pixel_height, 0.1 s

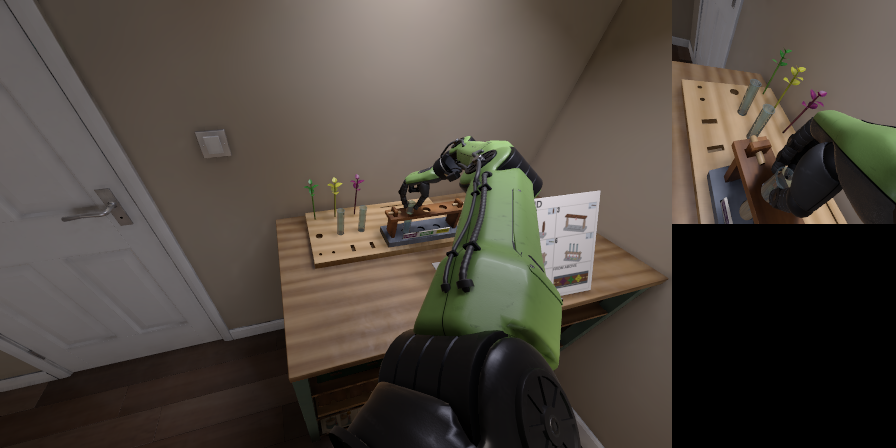R 246 466 655, -4 100 -4, -82 -1 57, 16, tips 14 29 124, 24 59 126, 6 62 125, -10 43 56. Base. Head -49 40. Camera 635, 0 64 76, 100 0 0

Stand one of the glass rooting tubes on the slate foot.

R410204164500500500485t503519494i498489496m500494498r500500500 B500500500
